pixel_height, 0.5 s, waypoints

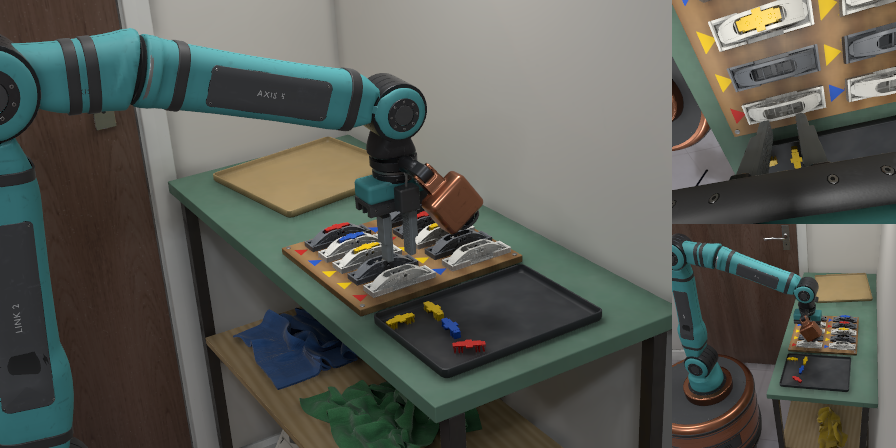R 35 687 1442, -1 100 1, 89 0 45, 28. Camera 761, -4 40 91, 100 9 0

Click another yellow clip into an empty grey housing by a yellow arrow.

R432292040499504499500
